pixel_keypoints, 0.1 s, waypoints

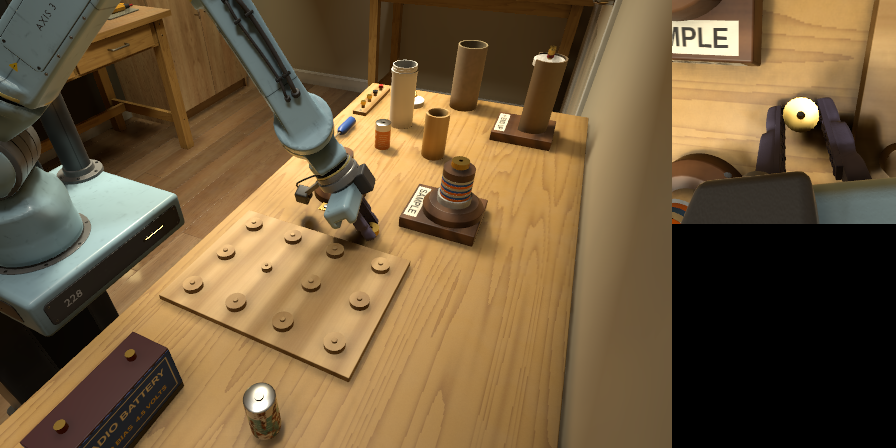R 58 -6 728, 54 71 45, -20 63 -75, 27. Camera 473, -2 -78 -63

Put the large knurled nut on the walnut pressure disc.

R495412500536479506531511494
